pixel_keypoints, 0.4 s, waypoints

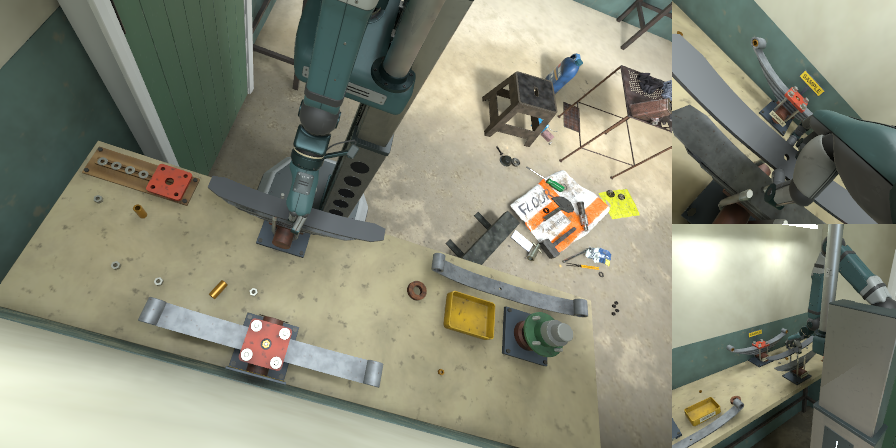R -84 -19 761, -22 39 89, -21 88 -43, 23, tips 15 21 107, 16 74 108, 7 45 63. Base. Camera 866, 21 -36 -91

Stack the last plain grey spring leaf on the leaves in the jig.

R468446496463477493459493501t502520493i504480491m500500500 B520500501
